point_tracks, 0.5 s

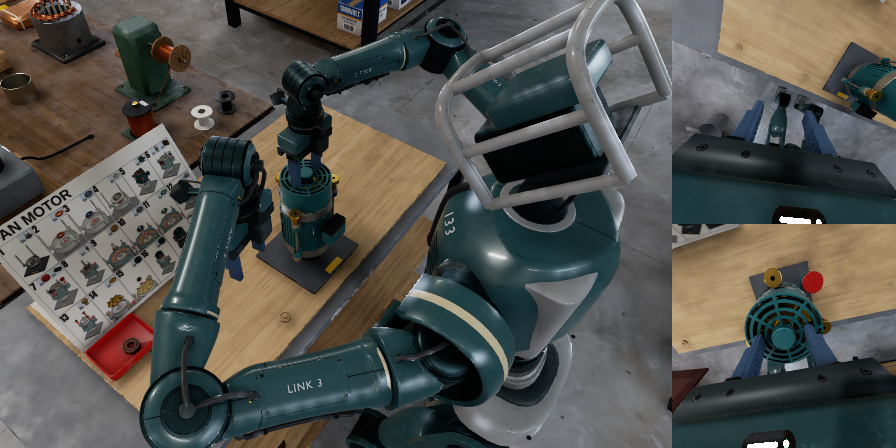R -61 -107 1009, -3 65 76, 59 -60 54, 55. L -142 55 795, -3 65 76, 44 -68 59, 55. Base. Camera 979, 3 -65 -76
0: (304.1, 123.7, 0.917)
1: (293.3, 180.9, 0.989)
2: (316.2, 160.8, 1.029)
10: (237.2, 207.2, 0.704)
11: (258.9, 241.1, 0.817)
12: (233.5, 274.5, 0.773)
base: (0.000, 0.000, 0.000)

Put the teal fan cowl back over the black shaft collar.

0: (307.8, 109.3, 0.897)
1: (296.3, 168.7, 0.969)
2: (319.8, 148.8, 1.009)
10: (237.2, 207.2, 0.703)
11: (258.9, 241.1, 0.817)
12: (233.5, 274.5, 0.773)
